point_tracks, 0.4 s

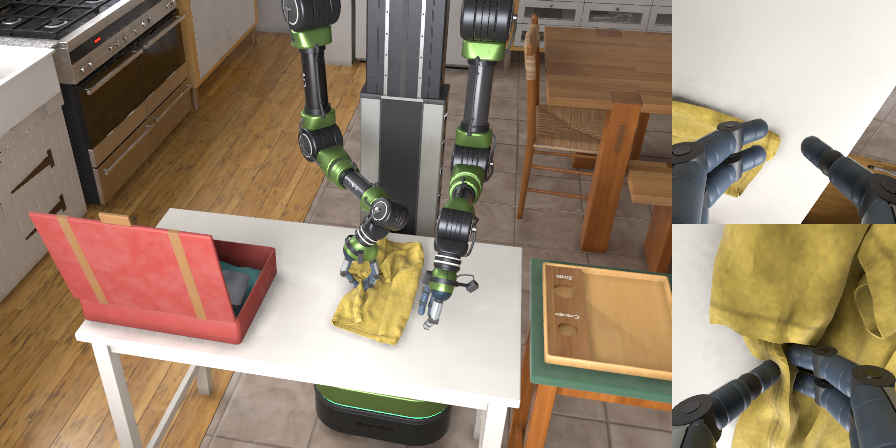R 66 160 1929, 1 83 56, 100 1 -3, 5, tips 0 -11 144, 12 11 145, -12 11 145. L 215 219 1689, -22 78 59, -6 59 -80, 26, tips 0 22 145, 12 -21 147, -12 -21 147. Base. Camera 1232, -1 -83 -56
0: (359.7, 246.3, 1.862)
1: (354.8, 282.4, 1.929)
2: (364.2, 282.5, 1.928)
3: (0.000, -0.011, 0.144)
4: (0.012, 0.011, 0.145)
5: (-0.012, 0.011, 0.145)
10: (441.9, 278.7, 1.619)
11: (426.8, 322.9, 1.671)
12: (425.9, 309.3, 1.708)
13: (0.000, 0.022, 0.145)
14: (0.012, -0.021, 0.147)
15: (-0.012, -0.021, 0.147)
base: (0.000, 0.000, 0.000)

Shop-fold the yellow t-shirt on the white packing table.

0: (363.4, 246.2, 1.859)
1: (352.5, 282.3, 1.928)
2: (373.5, 282.5, 1.926)
3: (0.000, -0.027, 0.145)
4: (0.012, 0.025, 0.146)
5: (-0.012, 0.025, 0.146)
10: (442.0, 278.7, 1.619)
11: (426.9, 322.9, 1.671)
12: (426.0, 309.3, 1.708)
